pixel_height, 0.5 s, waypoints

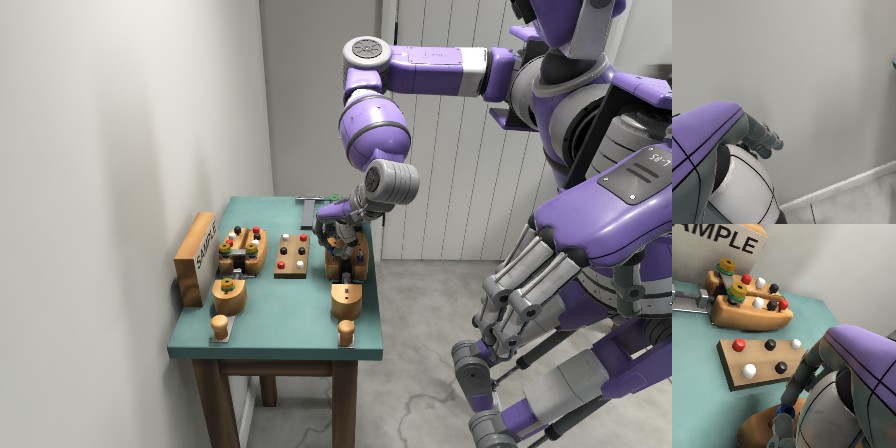R -4 517 737, -5 100 4, -70 -6 71, 2, tips 18 34 106, 19 58 108, 6 45 63, -10 42 56. L 172 241 266, 0 100 0, 99 0 17, 96, tips 15 12 123, 21 -106 124, 4 -106 125, -13 -107 122. Base. Camera 573, 0 52 85, 100 0 0

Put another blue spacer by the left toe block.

R332257043500500500498t500501499i500497499m500500503r500500501 L559311332 B500500500
